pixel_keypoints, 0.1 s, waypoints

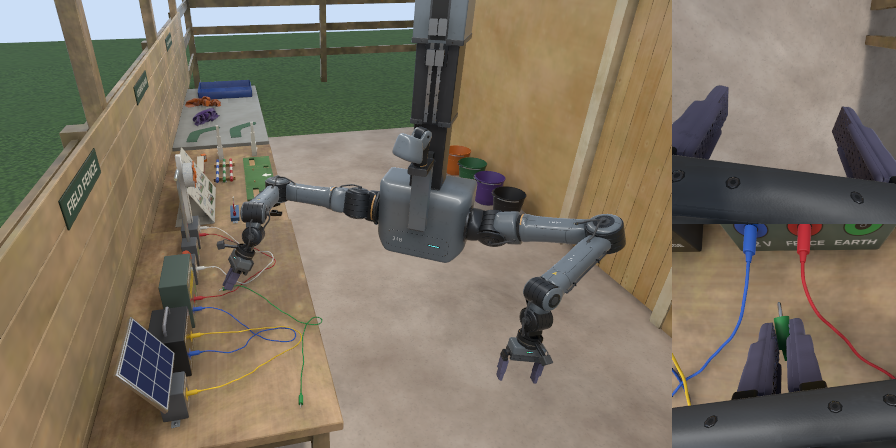R -384 217 1683, -47 86 19, -41 -41 81, 12. L 544 456 1419, -11 91 40, -99 -10 -4, 94. Base. Camera 1127, 0 -87 -50

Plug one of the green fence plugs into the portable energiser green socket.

R396546526382588532382583527 L689676500 B500500500
